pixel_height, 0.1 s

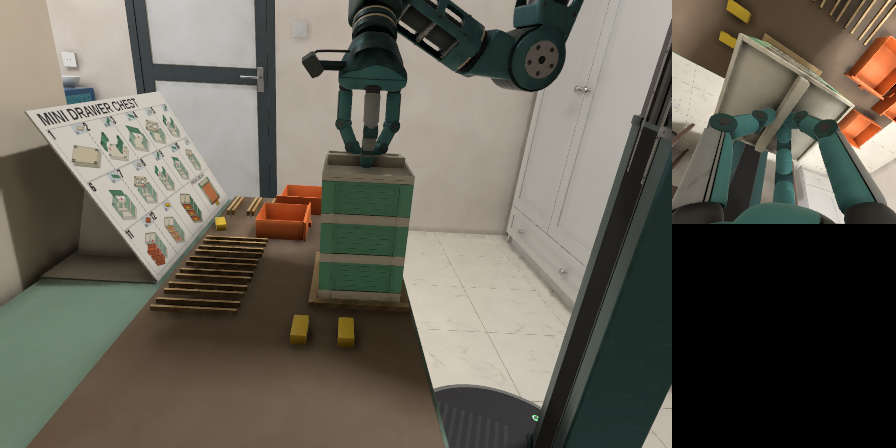R 50 122 575, 0 100 0, 2 0 100, 4, tips 0 -19 151, 5 3 151, -5 3 151. Base. Camera 345, 2 38 93, 100 -5 0

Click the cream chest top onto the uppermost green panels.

R365152226500500500519t500524486i470483473m529484474 B500500500
